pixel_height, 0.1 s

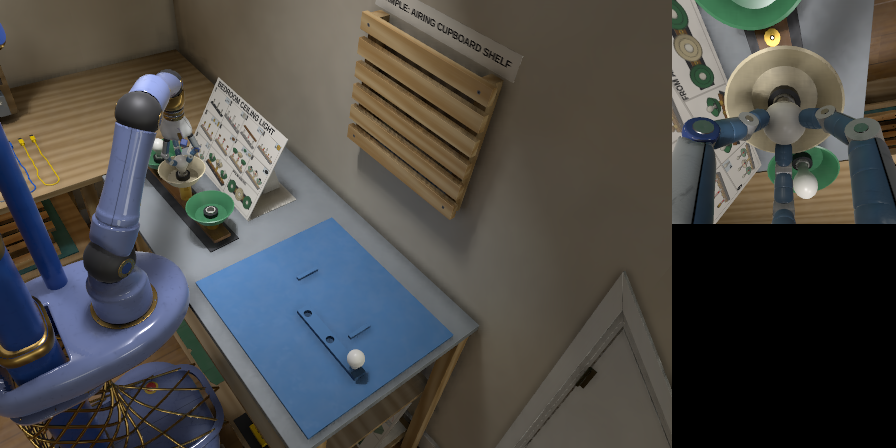R -387 1010 1271, 0 100 0, -100 0 6, 32, tips 0 -24 145, 21 12 145, -20 11 146. Base. Camera 1200, 6 70 71, 100 -8 0

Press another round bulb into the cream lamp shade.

R179154199500500500498t500499500i501500500m499500500
